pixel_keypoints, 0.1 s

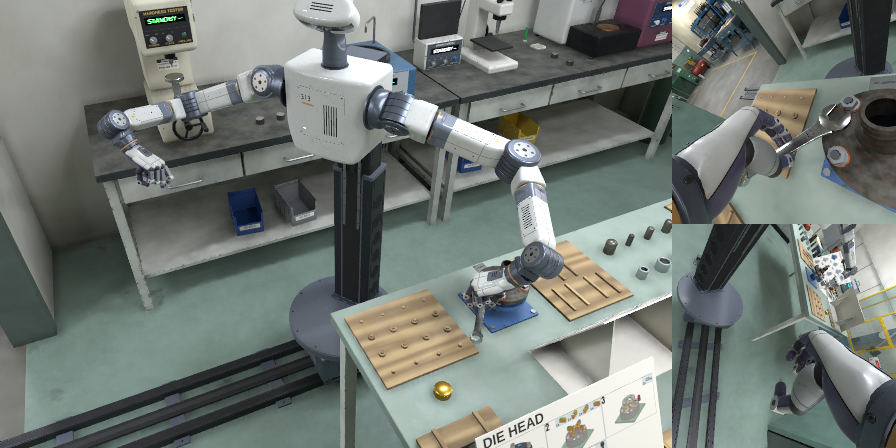R -563 -110 1639, -4 92 40, 98 11 -14, 22, tips 16 21 107, 17 72 108, 7 44 74, -10 40 66, -22 39 60. L 378 208 1361, 1 79 61, 94 20 -27, 15, tips 15 -33 124, 23 -63 125, 6 -62 125, -10 -43 56, -22 -42 51. Base. Camera 1906, -1 -79 -61

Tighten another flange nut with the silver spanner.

R316390500312445501327447500t500500501i500501500m500500500r500500500l500500500 L655565502651618504644615500t503478492i499510497m500510495r500500500l500500501 B500500500
